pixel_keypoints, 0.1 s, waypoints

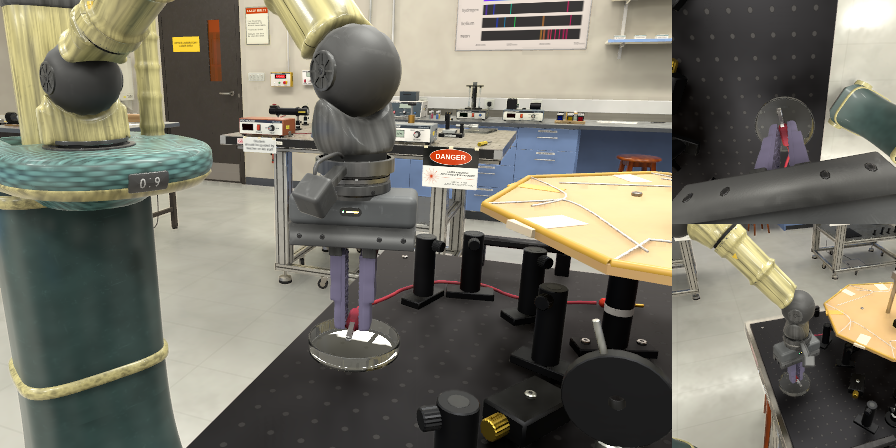R 18 86 512, 0 97 26, -99 -5 17, 12. Camera 256, 1 -97 -26

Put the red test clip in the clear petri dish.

R519457504532640505503637503
